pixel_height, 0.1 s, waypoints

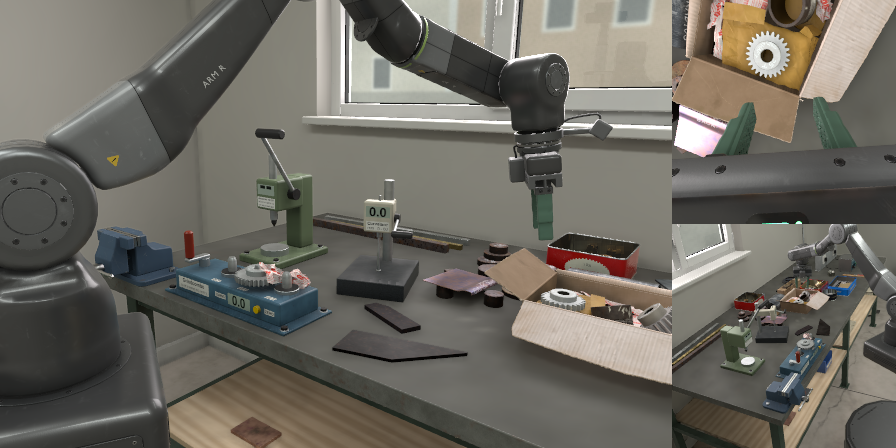R 329 196 809, 14 99 1, -23 5 -97, 56. Camera 384, 0 23 97, 100 0 0

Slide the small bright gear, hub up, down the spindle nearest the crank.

R557250143495464496500
